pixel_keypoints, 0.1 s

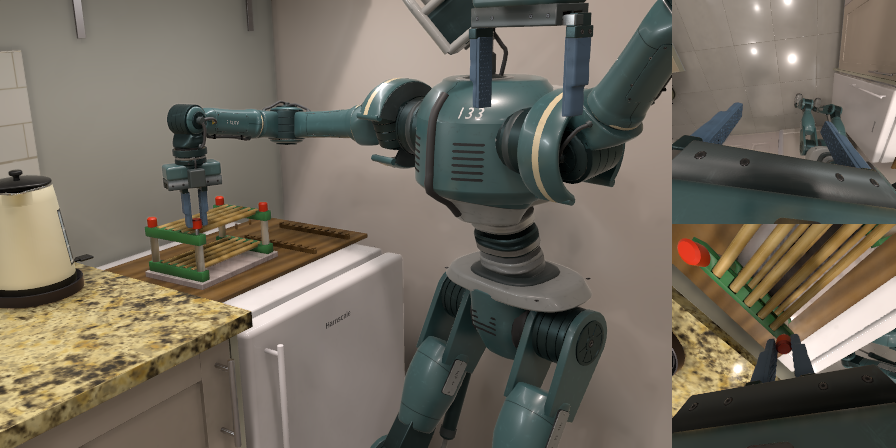R -290 -8 1475, 4 96 26, 90 -15 42, 20. L 195 -128 733, 4 96 27, -56 -20 81, 110. Base. Camera 535, -4 -96 -27

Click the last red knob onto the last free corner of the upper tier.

R355415502354501503368498500 L690137500 B500500500
